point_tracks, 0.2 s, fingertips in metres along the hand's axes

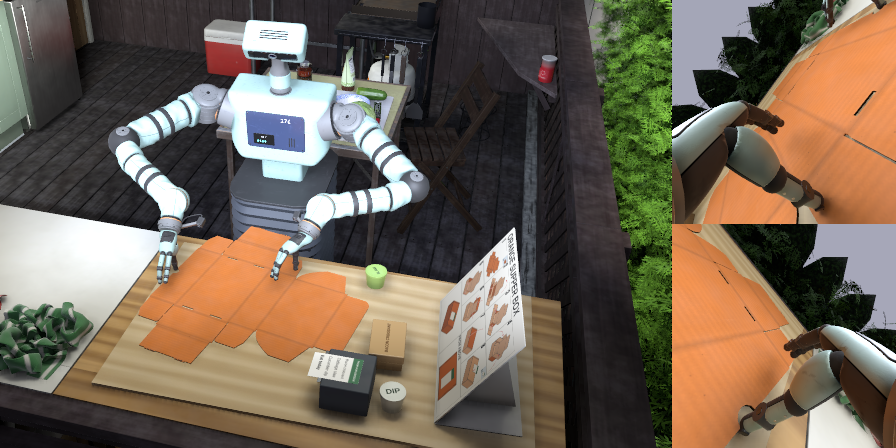R -452 134 1958, -7 96 28, -6 27 -96, 81, tips 17 -12 102, 18 89 104, 3 90 105. L -139 129 1981, -21 92 32, 55 -16 82, 81, tips 13 10 103, 18 -89 104, 3 -90 105. Base. Camera 1263, 4 -83 -56
0: (168.1, 230.2, 1.925)
1: (173.0, 266.5, 2.006)
2: (162.6, 279.1, 1.910)
3 thumb: (0.017, -0.012, 0.102)
4 index: (0.018, 0.089, 0.104)
5 middle: (0.003, 0.090, 0.105)
10: (292.7, 229.8, 1.942)
11: (295.2, 266.4, 2.022)
12: (272.9, 274.2, 1.939)
13 thumb: (0.013, 0.010, 0.103)
14 index: (0.018, -0.089, 0.104)
15 middle: (0.003, -0.090, 0.105)
base: (0.000, 0.000, 0.000)

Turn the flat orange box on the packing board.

0: (176.0, 222.5, 1.959)
1: (180.4, 258.5, 2.040)
2: (171.4, 270.6, 1.944)
3 thumb: (0.019, -0.013, 0.101)
10: (297.3, 230.0, 1.947)
11: (299.6, 266.4, 2.027)
12: (277.9, 274.5, 1.943)
13 thumb: (0.014, 0.010, 0.104)
